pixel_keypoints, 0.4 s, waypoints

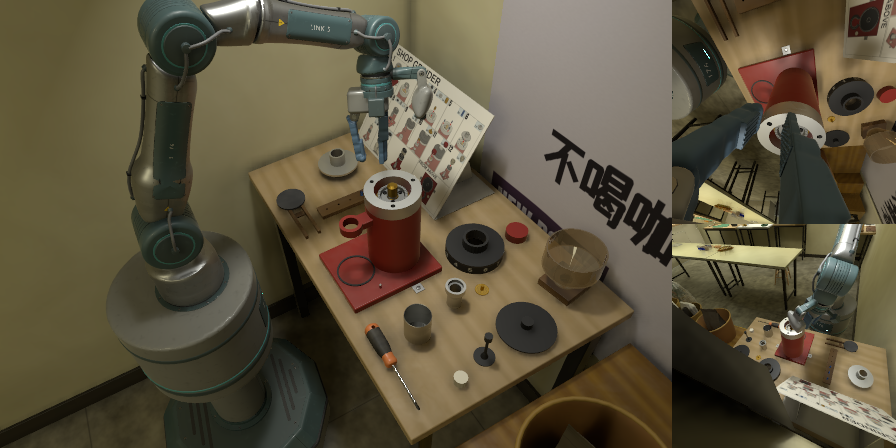R 93 -146 1106, 8 89 46, 99 -2 -12, 28. Base. Camera 980, -10 -68 -73

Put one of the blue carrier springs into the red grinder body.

R529315562528399526542394550 B500501500
